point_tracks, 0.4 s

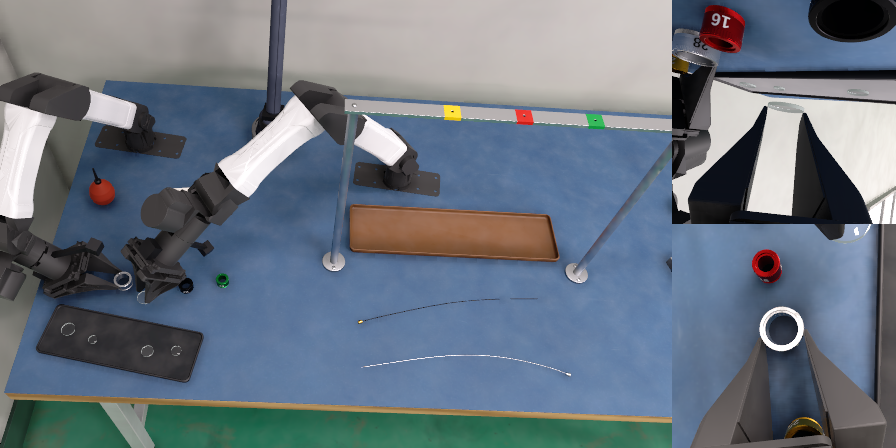R -433 106 1213, 54 46 70, 3 82 -57, 32. L -355 129 1162, -67 73 15, 64 66 -39, 27. Camera 1103, 7 -57 -82
0: (61.3, 250.8, 1.129)
1: (115.7, 265.8, 1.228)
2: (111.2, 289.1, 1.198)
10: (185.8, 245.5, 1.144)
11: (151.9, 300.8, 1.153)
12: (138.8, 282.9, 1.171)

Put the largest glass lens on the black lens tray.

0: (61.3, 250.8, 1.129)
1: (115.6, 266.1, 1.228)
2: (111.2, 288.8, 1.199)
10: (178.2, 247.4, 1.141)
11: (155.4, 309.2, 1.145)
12: (137.3, 295.4, 1.158)
